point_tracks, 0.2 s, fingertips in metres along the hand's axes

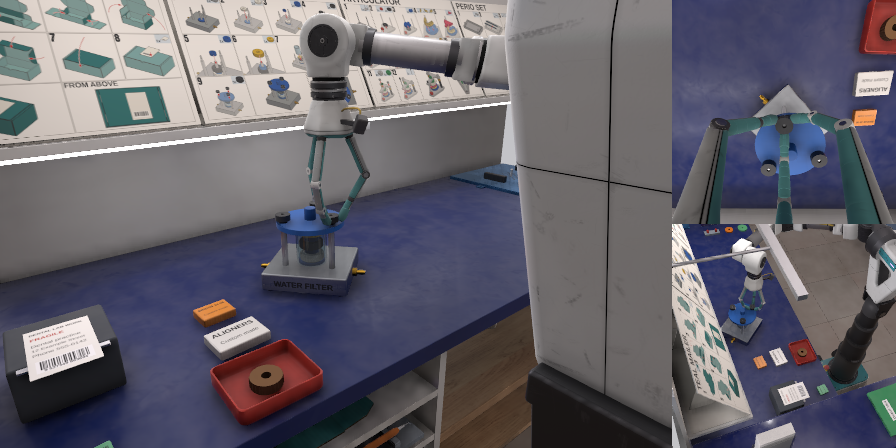R -9 -14 814, 1 94 34, -99 6 -11, 21, tips 0 -17 199, 16 8 199, -14 9 199. Base. Camera 408, -2 -94 -35
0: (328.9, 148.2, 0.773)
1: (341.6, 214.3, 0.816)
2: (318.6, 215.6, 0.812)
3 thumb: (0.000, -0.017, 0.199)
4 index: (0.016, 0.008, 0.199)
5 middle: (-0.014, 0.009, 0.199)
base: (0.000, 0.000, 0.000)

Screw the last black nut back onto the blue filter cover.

0: (329.0, 147.2, 0.773)
1: (338.1, 213.3, 0.817)
2: (322.5, 214.6, 0.811)
3 thumb: (0.000, -0.018, 0.199)
4 index: (0.017, 0.008, 0.199)
5 middle: (-0.015, 0.009, 0.199)
